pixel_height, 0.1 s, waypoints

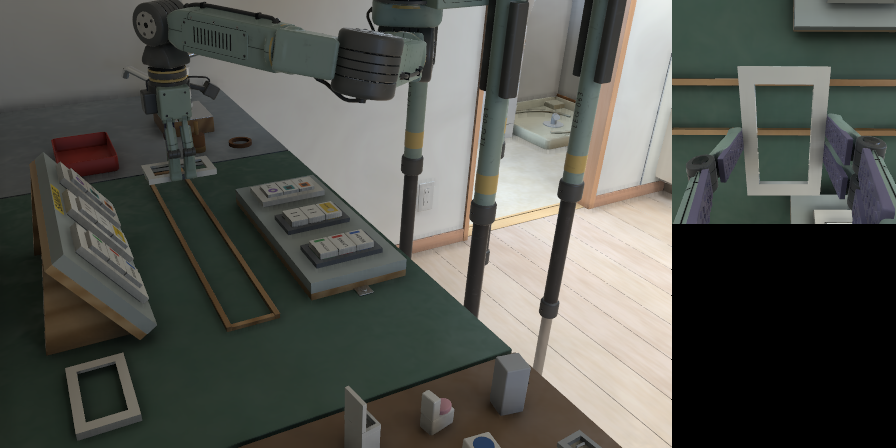R -285 443 1074, -1 100 -1, 43 0 -90, 69. Base. Camera 540, 0 47 88, 100 0 0

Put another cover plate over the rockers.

R206166098501500499488 B500500500
